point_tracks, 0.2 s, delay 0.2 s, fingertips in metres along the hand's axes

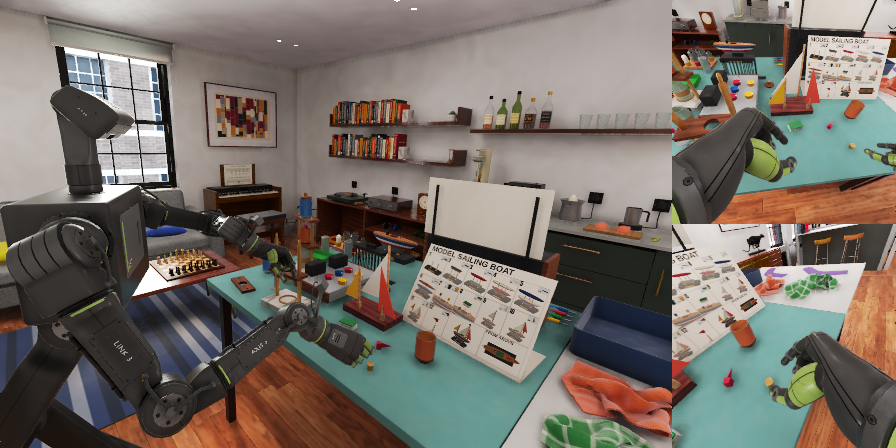R 64 331 873, 36 55 76, 84 16 -51, 23, tips 15 21 124, 15 73 125, 6 44 74, -10 40 66, -21 39 59. L -147 162 1018, 47 87 -18, -59 16 -79, 12, tips 15 -28 124, 15 -66 125, 7 -44 74, -10 -41 66, -21 -39 59. Base. Camera 1404, 3 -97 -24
0: (343.8, 334.0, 0.782)
1: (352.0, 344.3, 0.884)
2: (366.1, 349.9, 0.862)
3 thumb: (0.015, 0.021, 0.124)
4 index: (0.015, 0.073, 0.125)
5 middle: (0.006, 0.044, 0.074)
6 ring: (-0.010, 0.040, 0.066)
7 little: (-0.021, 0.039, 0.059)
10: (270.9, 241.4, 1.039)
11: (283.9, 276.8, 1.005)
12: (291.2, 273.9, 1.030)
13 thumb: (0.015, -0.028, 0.124)
14 index: (0.015, -0.066, 0.125)
15 middle: (0.007, -0.044, 0.074)
16 ring: (-0.010, -0.041, 0.066)
17 little: (-0.021, -0.039, 0.059)
base: (0.000, 0.000, 0.000)

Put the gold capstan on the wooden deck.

0: (352.6, 346.6, 0.805)
1: (361.3, 356.4, 0.903)
2: (371.1, 360.4, 0.888)
3 thumb: (0.016, 0.032, 0.122)
4 index: (0.017, 0.060, 0.123)
5 middle: (0.006, 0.044, 0.072)
6 ring: (-0.010, 0.041, 0.064)
7 little: (-0.021, 0.040, 0.058)
10: (270.9, 241.5, 1.039)
11: (284.0, 276.8, 1.005)
12: (291.2, 273.9, 1.030)
14 index: (0.015, -0.067, 0.125)
15 middle: (0.006, -0.044, 0.074)
16 ring: (-0.010, -0.040, 0.065)
17 little: (-0.021, -0.039, 0.060)
